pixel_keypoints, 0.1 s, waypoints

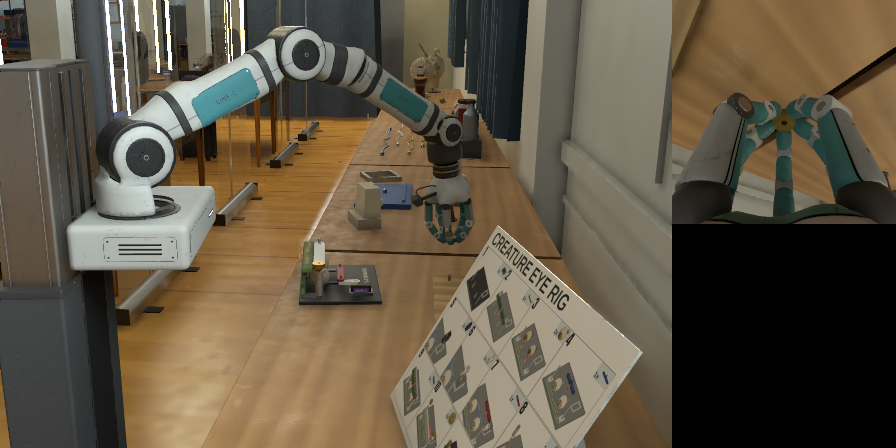R 268 29 1743, 13 93 33, 26 -35 90, 20, tips 0 -18 146, 17 -6 146, 11 15 146, -10 14 146, -16 -6 146. Base. Camera 551, 0 -96 -26

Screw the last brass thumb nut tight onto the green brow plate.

R609441499613517503614511496t500511494i484505491m491486491r508488492l515506491 B500500500
